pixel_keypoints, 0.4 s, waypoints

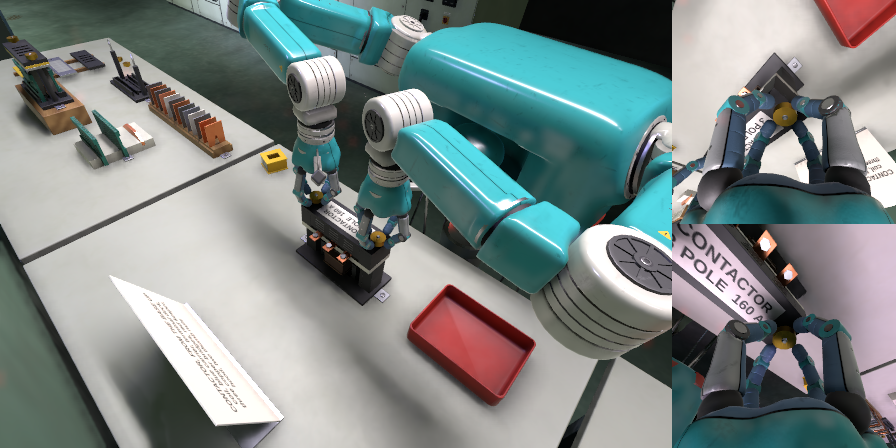R -37 -56 685, -3 70 71, -76 -48 44, 30, tips 0 -20 123, 23 0 123, 0 23 123, -23 0 123. L 72 20 613, -3 72 70, 72 50 -48, 30, tips 0 20 123, 23 0 123, 0 -23 123, -23 0 123. Base. Camera 588, 3 -71 -70

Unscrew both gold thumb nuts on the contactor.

R479372499486459505474449492t500502500i492500500m500495500r506500500 L550431498552526501532507495t500499500i492500500m500506500r502500500 B500500500
